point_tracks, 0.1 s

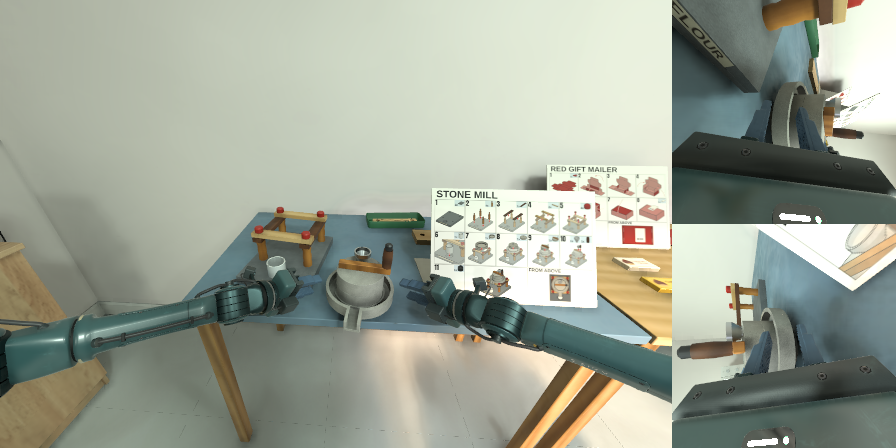R 183 165 600, -56 -2 83, 50 79 36, 36. L -61 156 612, 66 2 75, 51 -75 -43, 36. Base. Camera 475, 0 -89 -45
0: (454.4, 303.1, 0.501)
1: (403.5, 280.9, 0.590)
2: (412.2, 296.3, 0.610)
10: (270.7, 293.7, 0.522)
11: (316.4, 277.1, 0.600)
12: (306.2, 290.9, 0.624)
base: (0.000, 0.000, 0.000)

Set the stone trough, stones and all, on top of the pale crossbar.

0: (453.8, 303.7, 0.503)
1: (403.3, 281.3, 0.592)
2: (411.8, 296.6, 0.612)
10: (271.6, 295.2, 0.524)
11: (316.8, 278.1, 0.602)
12: (306.8, 291.9, 0.626)
